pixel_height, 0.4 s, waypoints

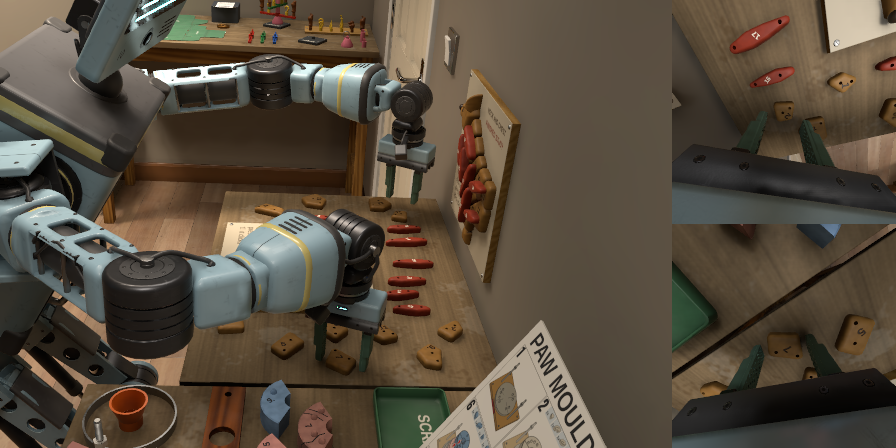R 48 678 837, 0 100 0, -95 -1 30, 59. L 178 633 1333, 1 100 2, -88 0 47, 46. Camera 695, 3 47 88, 100 -6 0

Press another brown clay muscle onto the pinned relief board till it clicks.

R341355017 L402194063497481501500
